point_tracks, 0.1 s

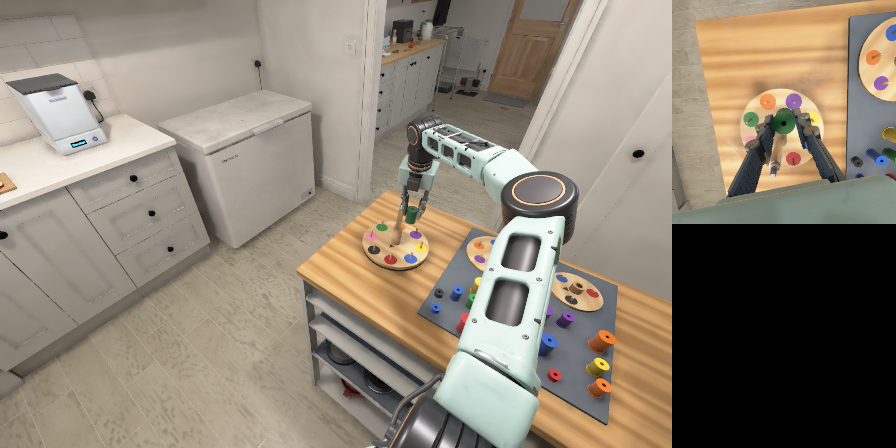R 239 -42 924, 9 64 76, 89 29 -35, 32. Base. Camera 1582, 0 -76 -65
0: (415.9, 180.7, 0.833)
1: (403.2, 207.2, 0.934)
2: (419.6, 211.8, 0.915)
base: (0.000, 0.000, 0.000)

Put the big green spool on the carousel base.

0: (398.2, 178.5, 0.857)
1: (388.6, 204.8, 0.957)
2: (402.9, 208.9, 0.939)
